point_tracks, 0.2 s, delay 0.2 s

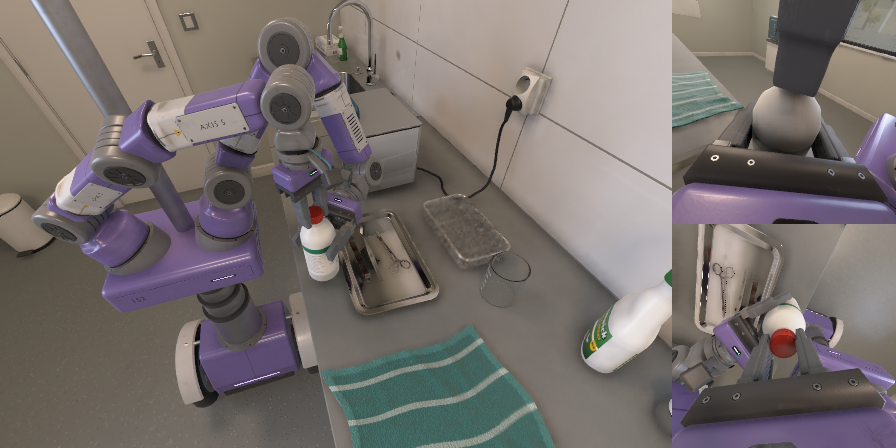R -43 -18 586, 10 70 71, -68 56 -46, 34. L -44 45 629, -49 75 -45, -86 -31 42, 72. Camera 598, -8 -71 -70
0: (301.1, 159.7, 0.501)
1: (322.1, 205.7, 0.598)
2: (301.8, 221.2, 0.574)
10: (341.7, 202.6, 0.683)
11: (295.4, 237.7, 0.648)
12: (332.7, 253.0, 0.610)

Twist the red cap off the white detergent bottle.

0: (301.4, 156.6, 0.497)
1: (314.6, 207.6, 0.588)
2: (309.4, 214.4, 0.576)
10: (341.3, 202.1, 0.682)
11: (296.9, 238.2, 0.645)
12: (330.9, 251.7, 0.611)
